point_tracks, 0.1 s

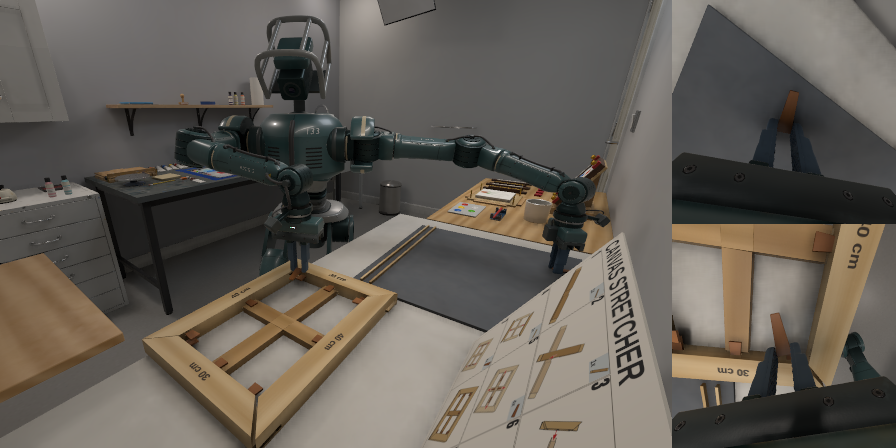R -87 99 750, 0 94 35, -96 -10 26, 18. L 588 114 840, 0 94 35, -23 34 -91, 18. Base. Camera 422, 0 -94 -35
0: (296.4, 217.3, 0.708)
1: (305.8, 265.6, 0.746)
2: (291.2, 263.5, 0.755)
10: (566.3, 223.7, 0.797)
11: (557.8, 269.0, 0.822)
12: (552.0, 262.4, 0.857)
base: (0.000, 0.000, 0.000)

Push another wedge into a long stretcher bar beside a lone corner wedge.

0: (295.0, 216.1, 0.711)
1: (301.3, 264.0, 0.750)
2: (293.6, 262.9, 0.755)
10: (566.5, 222.9, 0.797)
11: (556.5, 266.6, 0.830)
12: (553.5, 263.1, 0.849)
